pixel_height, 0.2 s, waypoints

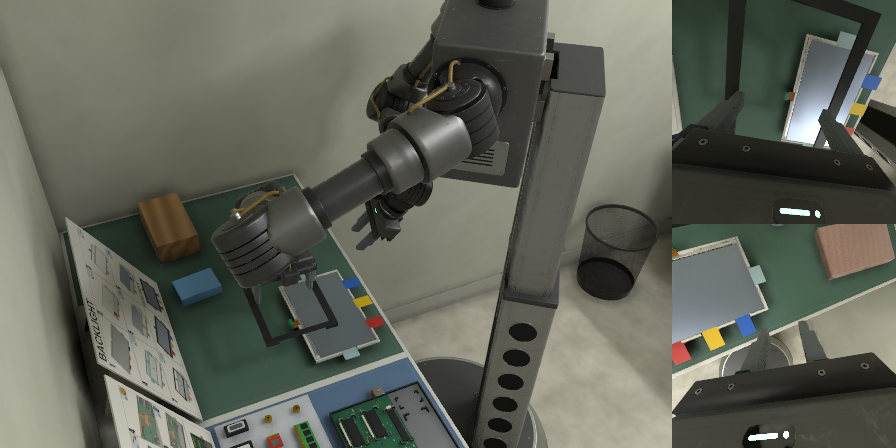R 49 1125 1262, -51 84 17, -18 -30 94, 40. L -117 1108 1073, -7 98 17, 93 0 38, 105. Base. Camera 1244, 0 65 76, 100 1 0

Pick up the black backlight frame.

R359236119 L304281144499499499503 B500500500
